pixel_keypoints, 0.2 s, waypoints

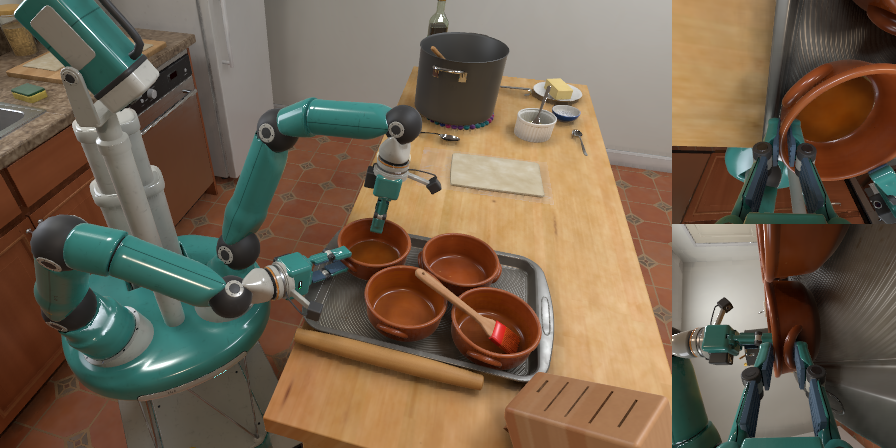R 9 72 920, 81 -23 54, -15 82 56, 24. L 90 0 1011, -15 81 57, -17 55 -82, 8. Camera 700, 0 -77 -64

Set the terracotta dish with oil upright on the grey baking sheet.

R451578500506536498502568504 L552427501540507494541491506
